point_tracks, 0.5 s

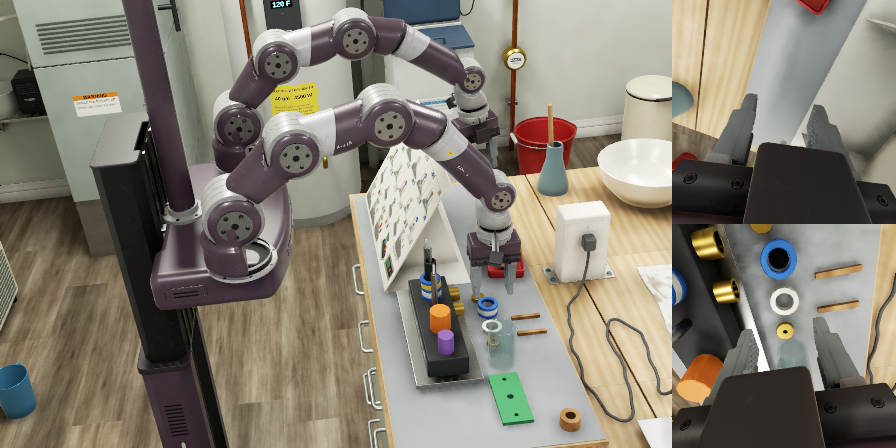R 310 126 1627, 8 84 54, 99 -11 1, 55. L 331 -136 1882, 21 82 54, -95 30 -9, 51. Base. Camera 1131, -9 -84 -54
0: (492.8, 236.4, 1.562)
1: (472.8, 288.5, 1.627)
2: (510.3, 284.4, 1.628)
10: (473.0, 117.3, 1.818)
11: (464.8, 168.2, 1.879)
12: (493.6, 159.1, 1.886)
base: (0.000, 0.000, 0.000)

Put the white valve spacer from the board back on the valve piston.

0: (492.0, 255.5, 1.586)
1: (473.0, 306.3, 1.650)
2: (510.0, 301.9, 1.651)
10: (473.3, 117.3, 1.818)
11: (465.0, 168.2, 1.880)
12: (493.9, 159.1, 1.886)
